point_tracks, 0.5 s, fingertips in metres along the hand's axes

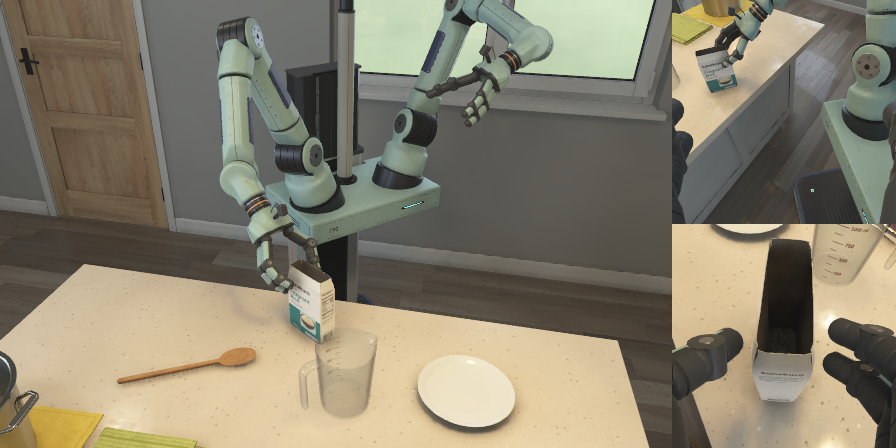R -84 119 1330, 53 83 -16, -72 34 -61, 67, tips 0 -45 176, 15 45 178, -15 45 178. L 305 -319 1519, -81 58 -2, -38 -51 77, 152, tips 0 92 177, 15 -91 178, -15 -91 178. Camera 906, 0 -87 -50
0: (272.4, 230.9, 1.348)
1: (312.6, 266.8, 1.356)
2: (284.5, 281.6, 1.303)
3 thumb: (0.000, -0.045, 0.176)
4 index: (0.015, 0.045, 0.178)
5 middle: (-0.015, 0.045, 0.178)
10: (486.1, 77.0, 1.522)
11: (433.0, 92.3, 1.586)
12: (467.9, 114.6, 1.452)
13 thumb: (0.000, 0.092, 0.177)
14 index: (0.015, -0.091, 0.178)
15 middle: (-0.015, -0.091, 0.178)

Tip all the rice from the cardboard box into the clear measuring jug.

0: (279.8, 251.0, 1.358)
1: (317.6, 287.7, 1.361)
2: (293.9, 300.8, 1.316)
3 thumb: (0.000, -0.037, 0.176)
4 index: (0.015, 0.037, 0.178)
5 middle: (-0.015, 0.037, 0.178)
10: (486.2, 77.0, 1.522)
11: (433.0, 92.3, 1.586)
12: (467.9, 114.5, 1.453)
